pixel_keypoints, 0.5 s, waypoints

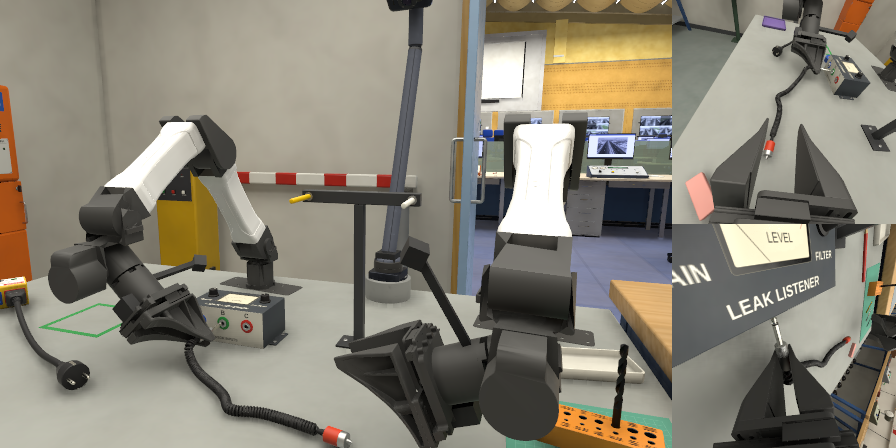R -206 179 729, 67 74 -10, 66 -65 -36, 12. L 18 142 508, -84 33 43, 40 -15 90, 38. Camera 336, 0 -98 -17

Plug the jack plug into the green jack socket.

R326582510368672507376660512 L617651501524676500505708500
